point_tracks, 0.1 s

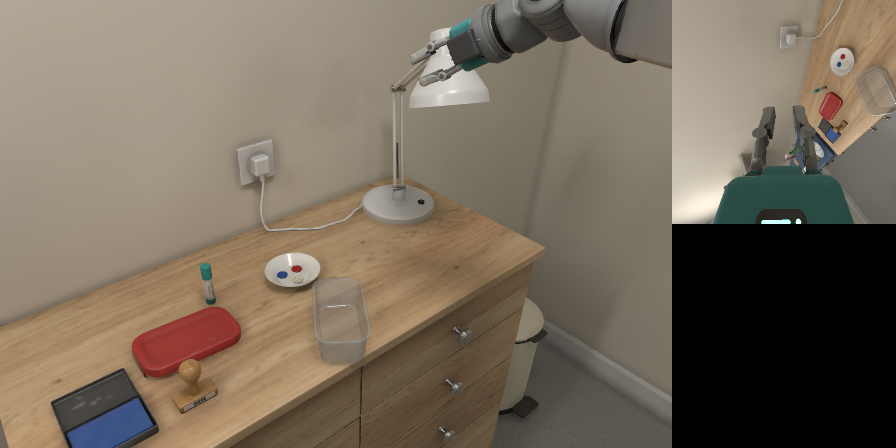R 121 -214 735, -64 16 75, 41 90 16, 20. Camera 1549, -1 -85 -53
0: (499.5, 29.7, 0.645)
1: (417.5, 53.3, 0.732)
2: (428.6, 80.6, 0.738)

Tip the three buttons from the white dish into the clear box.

0: (495.6, 53.3, 0.660)
1: (415.8, 74.0, 0.747)
2: (426.8, 100.6, 0.754)
